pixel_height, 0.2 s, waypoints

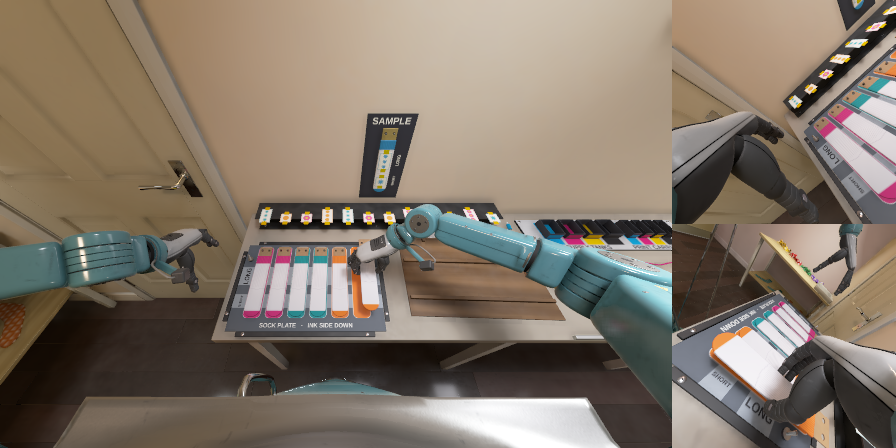R 90 568 307, 1 100 0, -100 1 0, 40, tips 15 19 124, 21 74 125, 4 74 125. L -311 464 269, 0 100 0, 0 0 -100, 96, tips 15 12 123, 21 -106 124, 4 -106 125. Base. Head 0 50. Camera 627, 0 77 64, 100 0 0

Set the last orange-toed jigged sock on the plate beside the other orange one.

R361272044500500500485t501509499i500494499m500497499 L203262162500500500500 E500500
